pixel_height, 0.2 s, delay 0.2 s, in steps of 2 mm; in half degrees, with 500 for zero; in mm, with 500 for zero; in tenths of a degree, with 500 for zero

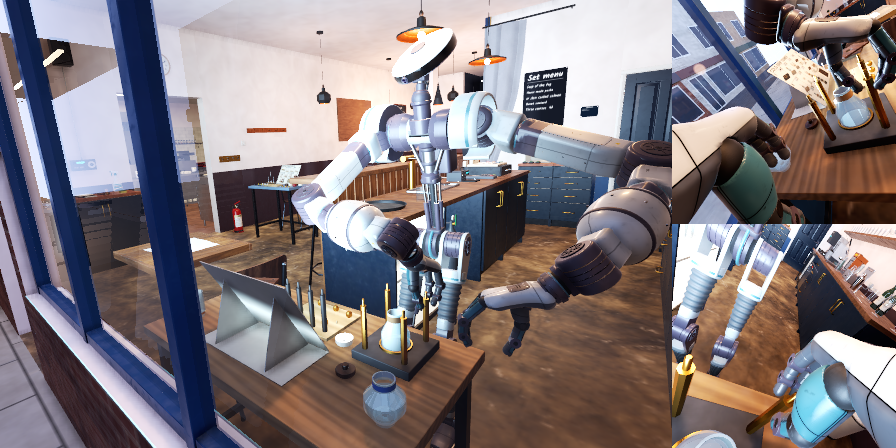R 233 458 950, 4 100 1, 80 -4 59, 21, tips 21 37 153, 34 79 154, 9 78 154. L 312 447 709, -26 96 5, 95 26 -19, 68, tips 21 -14 153, 34 -102 155, 9 -102 154. Base. Camera 1338, -1 22 98, 100 6 0

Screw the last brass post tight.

R426300441501391502501t500500500 L487340446500500500501t500500500i500500500 B500500500
